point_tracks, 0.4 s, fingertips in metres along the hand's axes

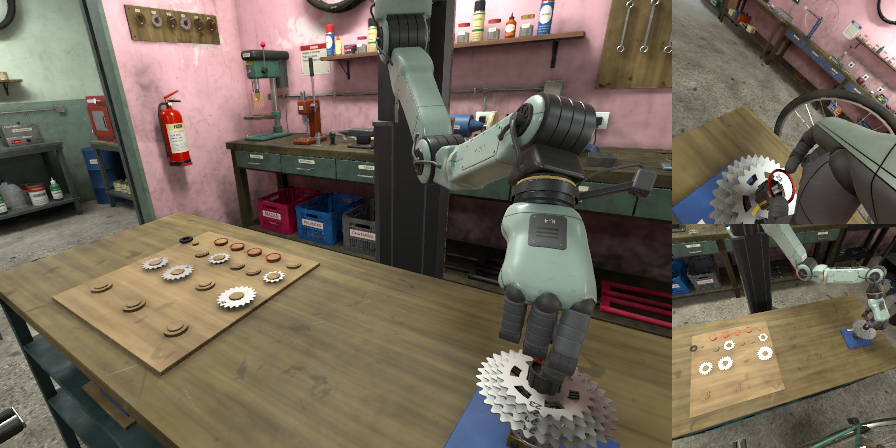R 231 145 402, 5 93 37, -42 35 -84, 20, tips 23 29 129, 23 83 130, 8 53 81, -14 50 72. Base. Camera 450, -5 -93 -37
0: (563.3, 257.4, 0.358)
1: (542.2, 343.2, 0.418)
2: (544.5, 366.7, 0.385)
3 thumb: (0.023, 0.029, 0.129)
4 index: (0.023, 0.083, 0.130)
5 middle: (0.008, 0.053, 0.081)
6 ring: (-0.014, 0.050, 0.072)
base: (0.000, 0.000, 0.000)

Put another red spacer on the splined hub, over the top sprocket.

0: (565.7, 277.8, 0.356)
1: (539.4, 359.4, 0.418)
2: (540.6, 375.7, 0.397)
3 thumb: (0.023, 0.031, 0.128)
4 index: (0.024, 0.079, 0.129)
5 middle: (0.008, 0.053, 0.082)
